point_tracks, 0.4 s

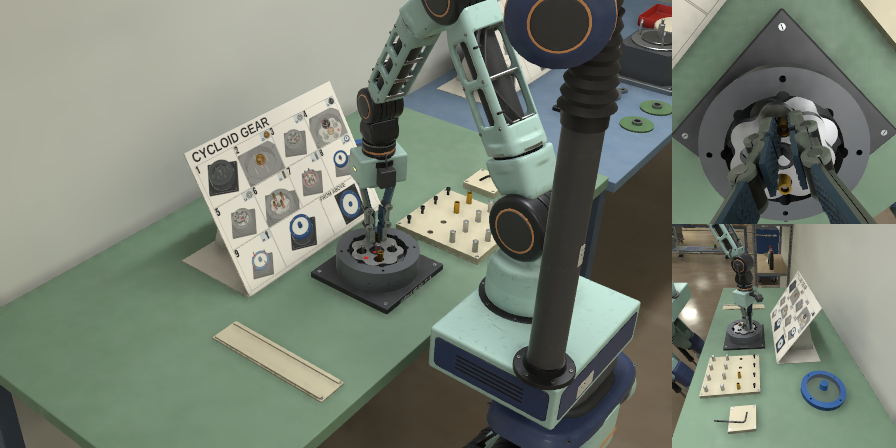R 80 14 1801, 0 83 55, 94 -19 28, 11. Base. Camera 1064, 0 -84 -55
0: (376.9, 178.0, 1.735)
1: (368.2, 231.6, 1.797)
2: (382.6, 228.6, 1.805)
base: (0.000, 0.000, 0.000)

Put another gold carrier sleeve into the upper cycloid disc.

0: (377.4, 178.2, 1.734)
1: (365.5, 232.4, 1.795)
2: (386.2, 228.2, 1.807)
